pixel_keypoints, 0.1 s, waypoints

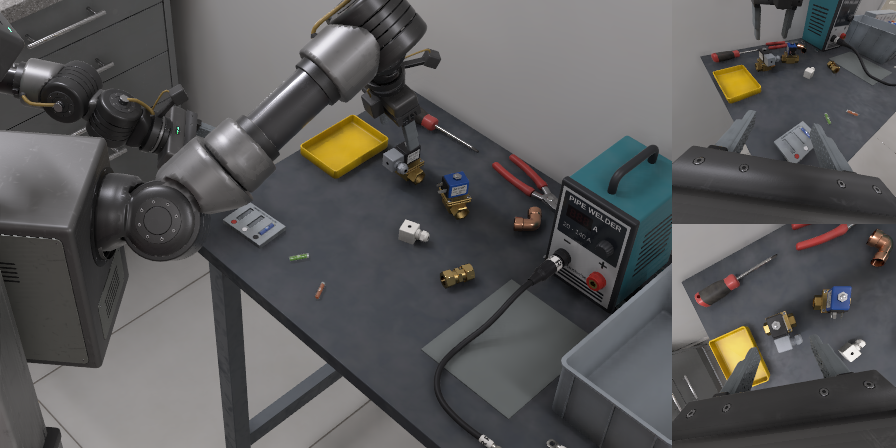R 109 -164 1914, 21 57 80, 54 61 -58, 70. L -179 -108 1862, 86 30 40, 3 78 -63, 76. Camera 1360, 2 -71 -71

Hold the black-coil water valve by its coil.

R550287502545335502579375503 L329369500393435500395373500
